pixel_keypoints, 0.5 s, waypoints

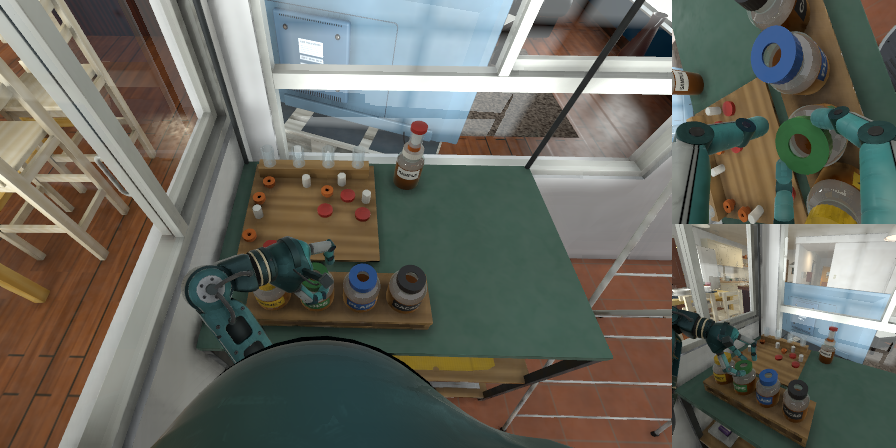R -32 93 660, 48 21 85, -68 70 21, 53, tips 0 -26 148, 33 19 152, -35 20 152. Base. Head -8 55. Camera 761, 0 -57 -82

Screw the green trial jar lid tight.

R447549509496554498475578499t500500500i481489493m521488493 B500500500 E501500
